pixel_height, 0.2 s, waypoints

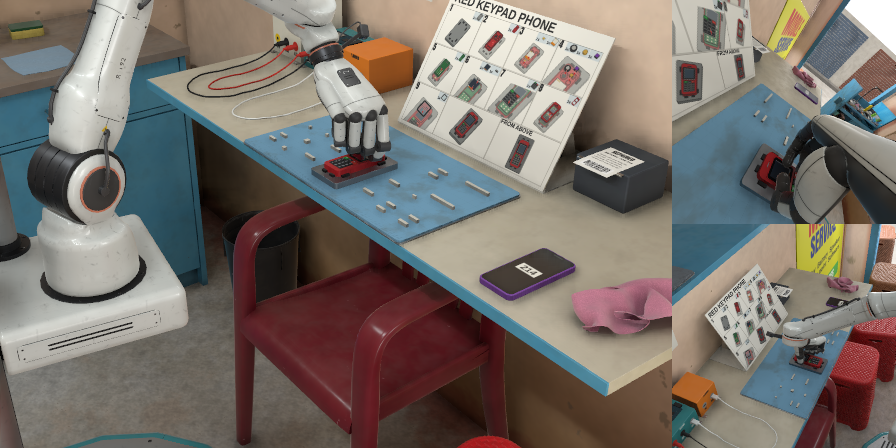R 37 762 1599, 0 100 0, 57 0 -82, 2, tips 24 49 153, 26 84 154, 9 62 98, -14 57 88, -30 57 79. Base. Camera 791, -1 49 87, 100 2 0

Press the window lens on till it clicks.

R360159028499500501499t501501501i500500502m500500497r500501497l500501498 B500500500
